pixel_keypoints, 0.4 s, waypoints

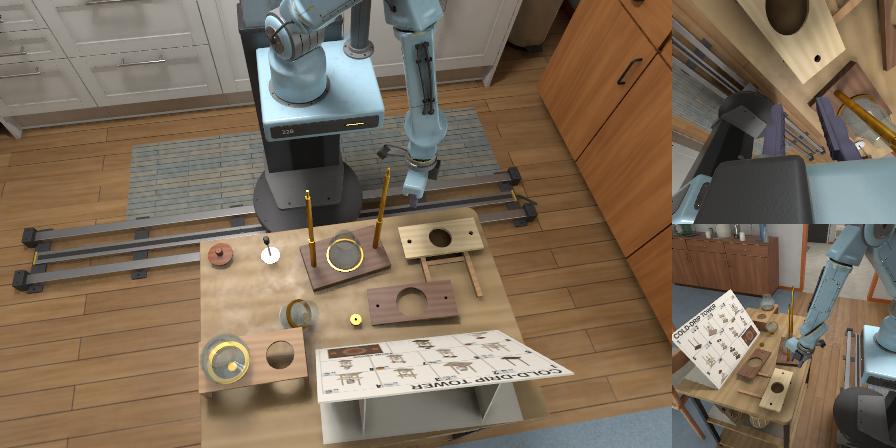R 193 -78 1072, 5 65 76, -32 73 -61, 33. Base. Camera 1742, 0 -50 -87

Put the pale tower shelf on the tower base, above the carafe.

R609437534596466539601492545
